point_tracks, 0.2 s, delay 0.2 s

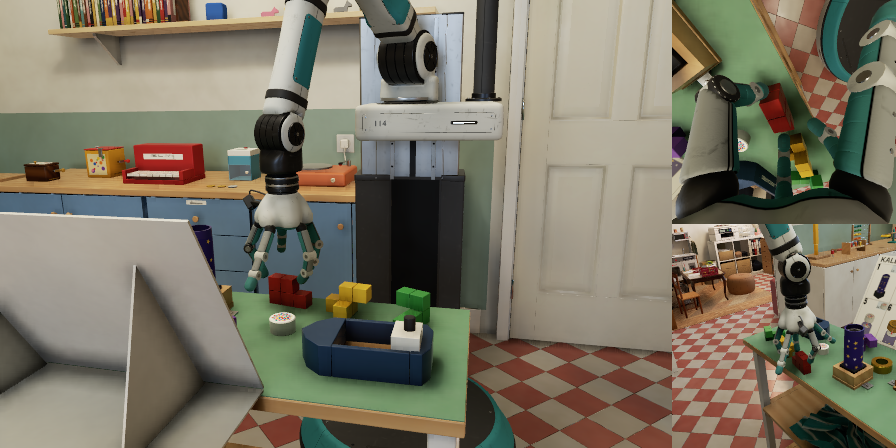R -92 87 994, 2 97 24, 99 1 -14, 66, tips 0 -42 147, 110 -35 132, 24 33 147, -24 33 147, -110 -35 132. Camera 379, -2 -97 -24
0: (282.3, 206.5, 0.965)
1: (262.7, 269.5, 1.000)
2: (308.2, 270.6, 0.988)
3: (0.000, -0.042, 0.147)
4: (0.110, -0.035, 0.132)
5: (0.024, 0.033, 0.147)
6: (-0.024, 0.033, 0.147)
7: (-0.110, -0.035, 0.132)

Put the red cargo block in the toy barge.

0: (282.5, 210.8, 0.967)
1: (263.9, 273.6, 1.002)
2: (307.2, 274.7, 0.990)
3: (0.000, -0.039, 0.147)
4: (0.112, -0.036, 0.130)
5: (0.023, 0.031, 0.147)
6: (-0.023, 0.031, 0.147)
7: (-0.112, -0.036, 0.130)
